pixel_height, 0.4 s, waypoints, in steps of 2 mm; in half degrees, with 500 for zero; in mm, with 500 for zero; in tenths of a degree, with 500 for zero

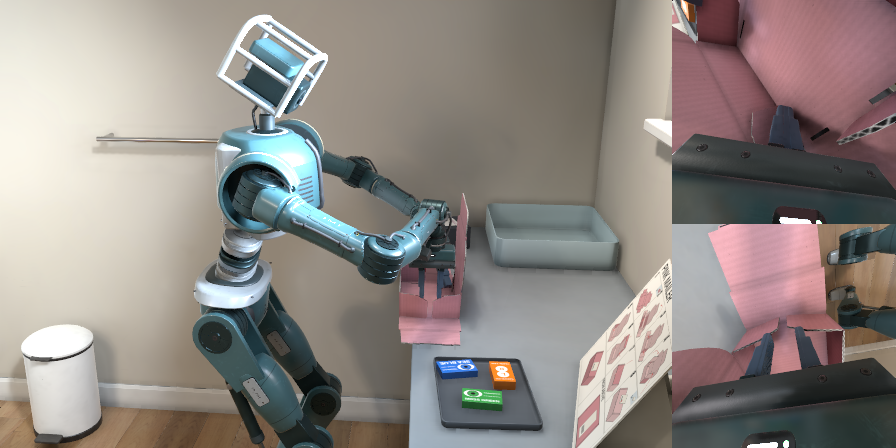R 231 726 1695, 0 100 1, -100 0 10, 31. L 300 775 1875, 25 71 -66, -22 70 67, 0. Base. Camera 1599, 0 31 95, 100 0 0

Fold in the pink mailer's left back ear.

R429294434500500501501 L436267426500500500501 B500500500
